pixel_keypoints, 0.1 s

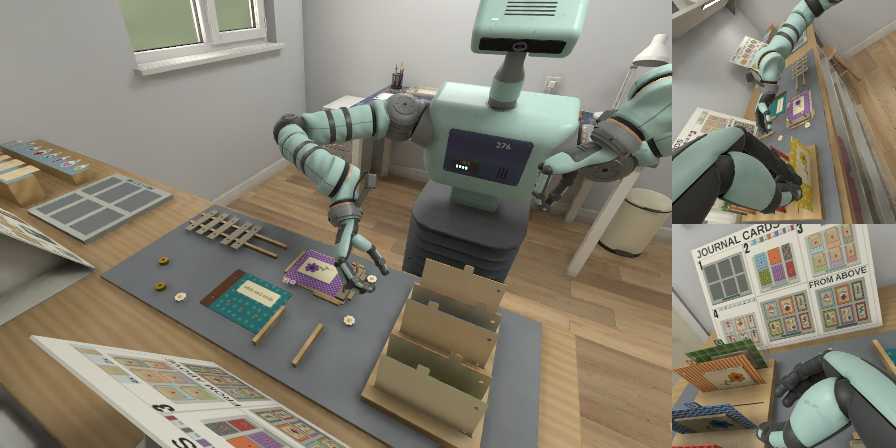R 70 95 571, 72 70 -5, -65 64 -40, 27, tips 13 19 105, 18 59 105, 3 59 105. L 361 -37 563, -2 81 59, 100 -2 6, 0, tips 12 -34 104, 18 -42 105, 4 -41 105. Base. Camera 1345, 2 -81 -58

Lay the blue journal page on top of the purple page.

R493520497550575489537601483t500500500 L737366500t501496499i500503499m500501500 B500500500
